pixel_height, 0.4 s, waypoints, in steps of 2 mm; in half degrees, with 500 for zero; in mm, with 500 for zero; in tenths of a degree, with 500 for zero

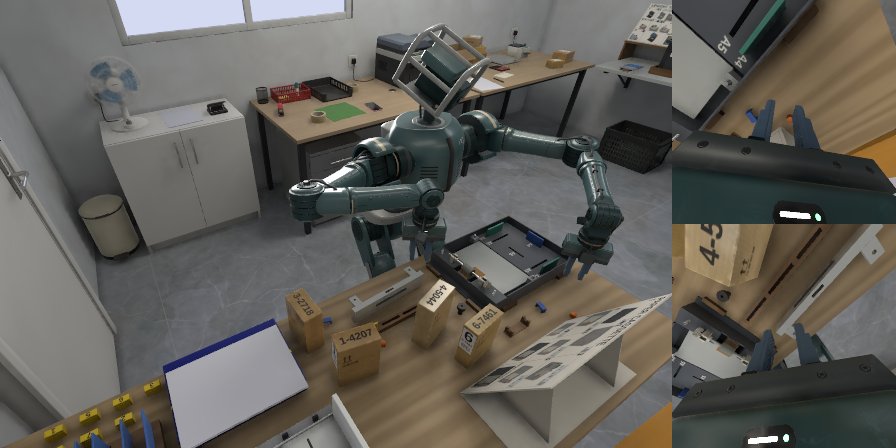R 223 714 781, 1 100 0, -100 1 7, 30. L 682 789 776, 0 100 0, 90 0 -44, 26. Base. Camera 1673, -1 61 79, 100 2 0

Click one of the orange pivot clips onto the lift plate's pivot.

R392254494501532501500 L579303418499476499500 B500500500
